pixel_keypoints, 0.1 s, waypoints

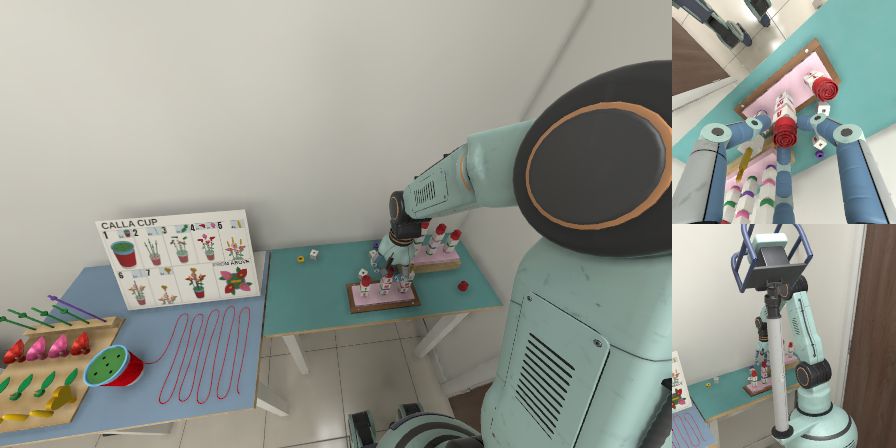R 159 137 659, 0 69 72, -47 -64 61, 35, tips 0 -26 147, 22 13 147, -22 13 147. Base. Camera 1523, 0 -69 -72

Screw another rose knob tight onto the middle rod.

R561530501561570521544566481t500500500i500499500m500500500 B500500500
